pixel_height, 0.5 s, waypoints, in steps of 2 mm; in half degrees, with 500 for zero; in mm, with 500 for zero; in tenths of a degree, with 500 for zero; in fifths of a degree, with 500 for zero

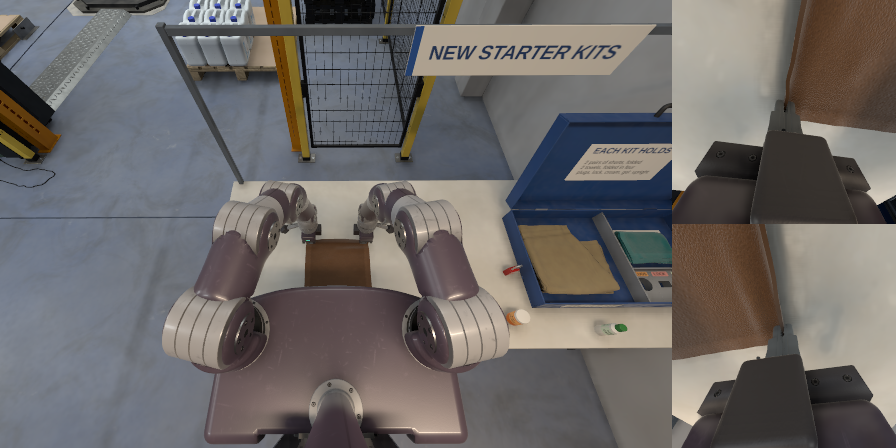R 111 993 449, 0 100 0, 0 0 100, 3. L -100 993 449, 0 100 1, -1 1 -100, 3. Base. Head 0 62. Camera 1821, 0 89 47, 100 0 0

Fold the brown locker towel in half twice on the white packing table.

R364241435500500500497 L309240435500500500497
